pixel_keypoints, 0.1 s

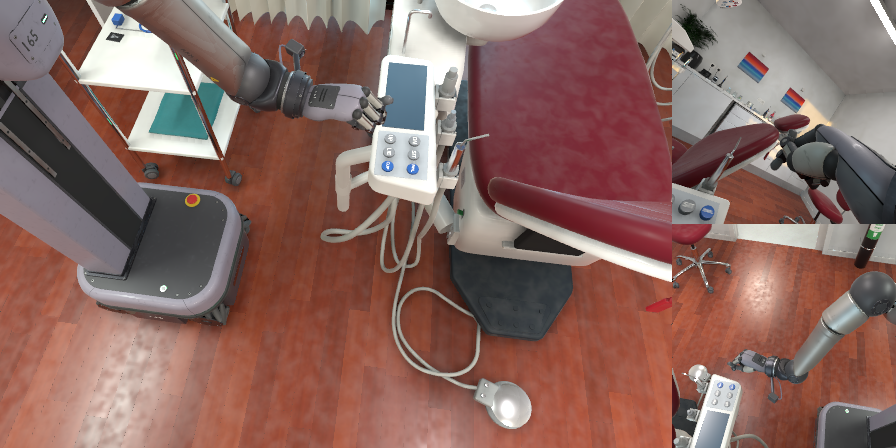R 66 -150 622, 70 33 63, 65 6 -76, 0, tips 30 69 74, 17 38 100, 5 34 54, -9 32 49. Camera 1411, 0 -44 -90

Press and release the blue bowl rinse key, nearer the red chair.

R480279493534347494544345494t499500499i500500500m500500500r500500500
